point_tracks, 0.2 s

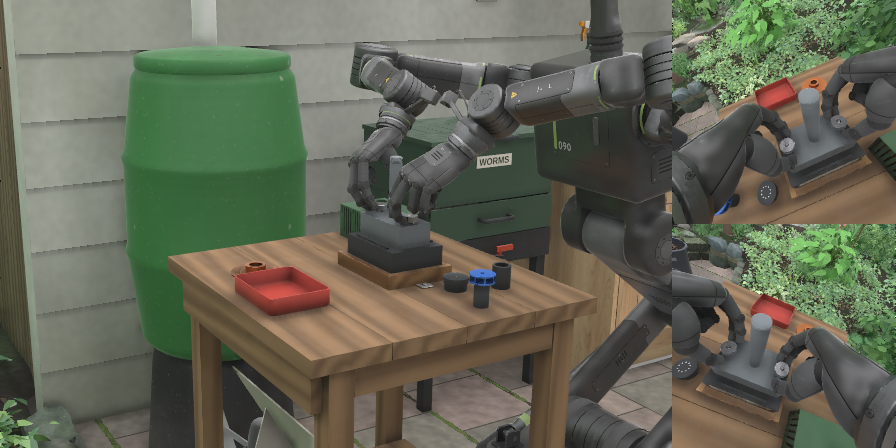R 81 -40 1699, 16 99 -4, -87 12 -47, 28, tips 15 25 124, 24 67 125, 6 68 125, -10 41 59, -22 40 54. L 130 -18 1616, -17 83 53, 88 -12 47, 30, tips 15 -24 125, 23 -69 125, 7 -69 125, -10 -40 66, -22 -39 60. Base. Camera 519, 1 -97 -26
0: (369.3, 135.2, 1.703)
1: (391.2, 199.4, 1.710)
2: (368.7, 202.4, 1.687)
3: (0.015, 0.025, 0.124)
4: (0.024, 0.067, 0.125)
5: (0.006, 0.068, 0.125)
6: (-0.010, 0.041, 0.059)
7: (-0.022, 0.040, 0.054)
10: (426.3, 151.3, 1.553)
11: (423.1, 210.7, 1.628)
12: (398.7, 214.1, 1.605)
13: (0.015, -0.024, 0.125)
14: (0.023, -0.069, 0.125)
15: (0.007, -0.069, 0.125)
16: (-0.010, -0.040, 0.066)
17: (-0.022, -0.039, 0.060)
base: (0.000, 0.000, 0.000)

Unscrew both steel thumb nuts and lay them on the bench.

0: (375.9, 134.5, 1.707)
1: (392.7, 200.0, 1.702)
2: (367.0, 201.0, 1.693)
3: (0.014, 0.025, 0.124)
6: (-0.010, 0.041, 0.061)
7: (-0.021, 0.040, 0.056)
10: (418.8, 151.9, 1.548)
11: (424.8, 211.9, 1.620)
12: (396.7, 213.3, 1.611)
17: (-0.021, -0.039, 0.060)
base: (0.000, 0.000, 0.001)
